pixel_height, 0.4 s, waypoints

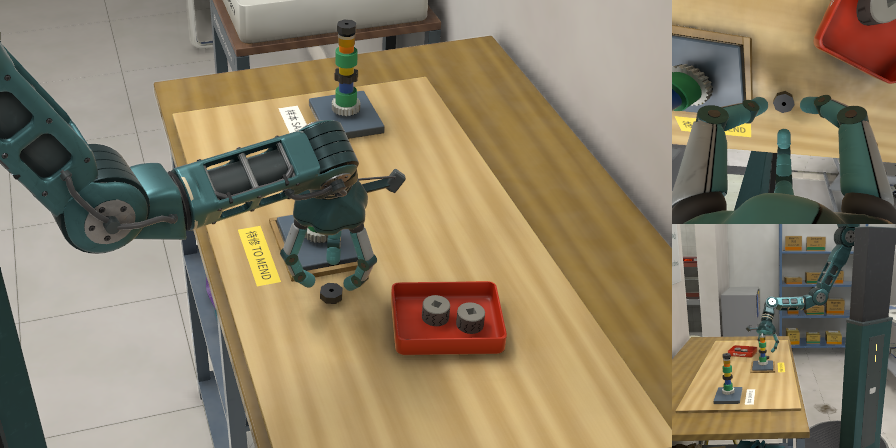R -6 898 1044, 0 100 0, -11 -1 -99, 45, tips 0 -31 153, 27 15 153, -27 15 153. Base. Camera 962, 0 62 79, 100 0 0

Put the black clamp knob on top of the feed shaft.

R330272059500500500501i499500500m501500500 B500500500
